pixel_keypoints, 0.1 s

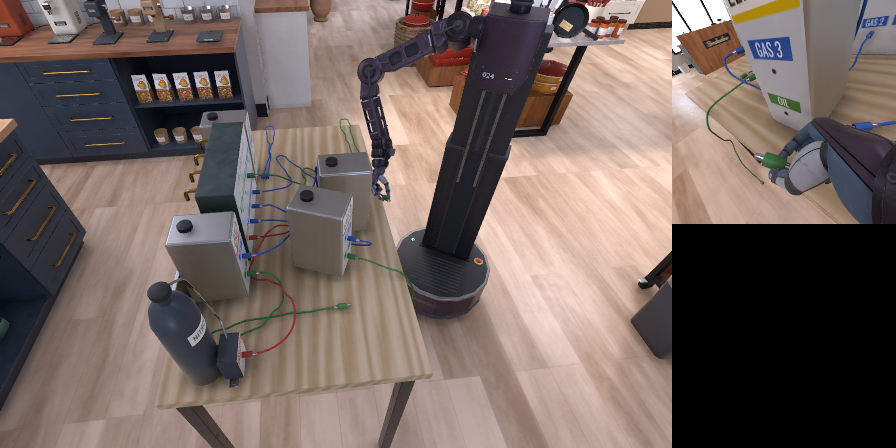R 186 -102 1378, 51 86 6, -85 52 -13, 5, tips 14 28 104, 13 53 105, 5 38 52, -8 36 47, -18 35 43. Base. Camera 1830, 0 -70 -71

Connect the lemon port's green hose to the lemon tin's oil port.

R540420502556462491553464495t500511496i502488496m500500500r500500500l500500500 B500500500
